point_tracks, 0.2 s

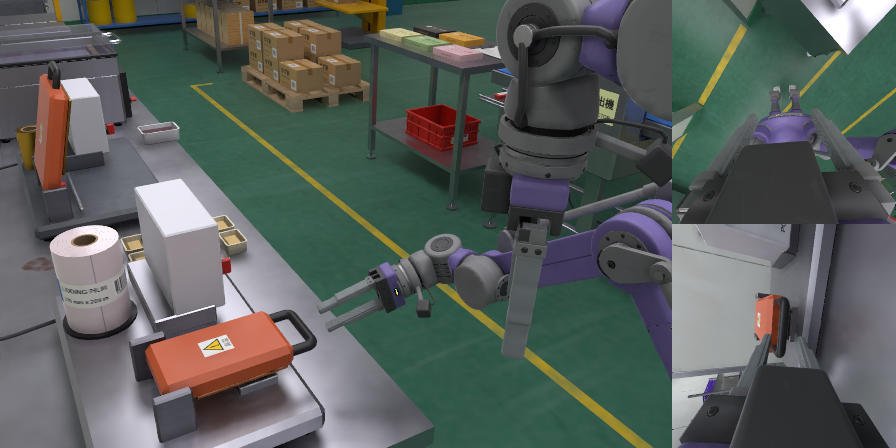R -13 165 1114, -90 43 -10, 30 76 58, 37. L 157 76 542, 0 88 47, 28 -45 85, 80. Camera 1653, 0 -88 -47
0: (387.4, 286.0, 1.125)
1: (322.6, 304.4, 1.097)
2: (332.3, 325.8, 1.130)
10: (537.0, 184.3, 0.486)
11: (517.5, 280.1, 0.585)
12: (513.2, 345.5, 0.500)

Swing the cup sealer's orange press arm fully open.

0: (377.0, 292.1, 1.120)
1: (311.8, 311.1, 1.092)
2: (321.7, 332.1, 1.124)
10: (536.6, 184.4, 0.486)
11: (517.2, 280.2, 0.585)
12: (512.8, 345.7, 0.500)
